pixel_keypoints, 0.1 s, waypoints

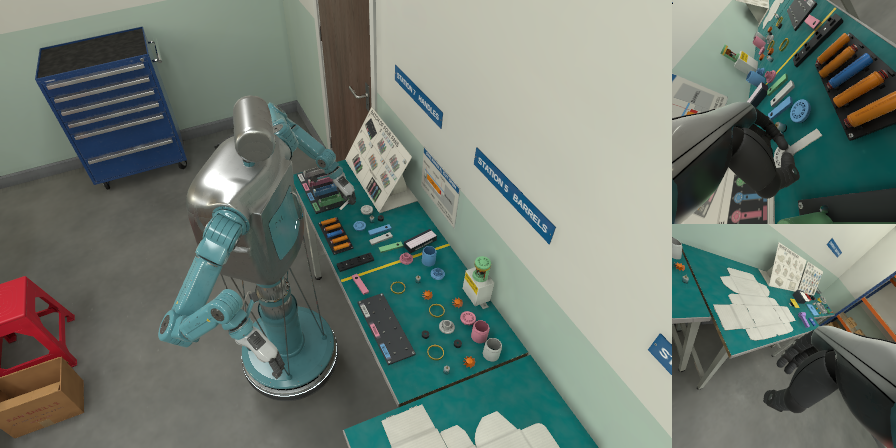R -178 383 1338, 8 70 71, 74 44 -51, 38, tips 15 20 125, 21 73 125, 4 73 125. L 59 -98 2156, 22 58 78, -67 -50 56, 2, tips 18 -33 107, 19 -56 109, 6 -44 64. Base. Camera 1536, -7 -70 -71

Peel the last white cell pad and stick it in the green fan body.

R426673500426697501442719499t499499500m500500501 L501434509507460506508461509t500499498i501505498m500500500 B500500500
